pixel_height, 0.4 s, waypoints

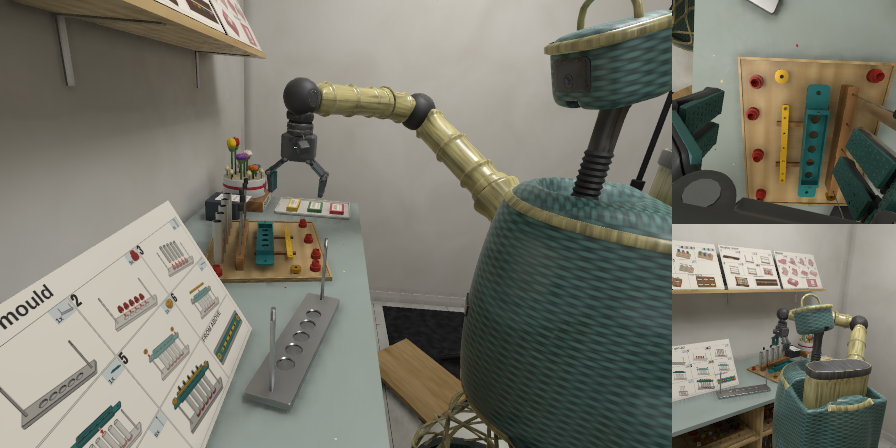R -80 253 892, -1 100 -1, -100 -1 8, 112. Base. Camera 474, 3 35 94, 100 -8 0

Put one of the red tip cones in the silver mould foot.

R295193216501503500500 B500500500
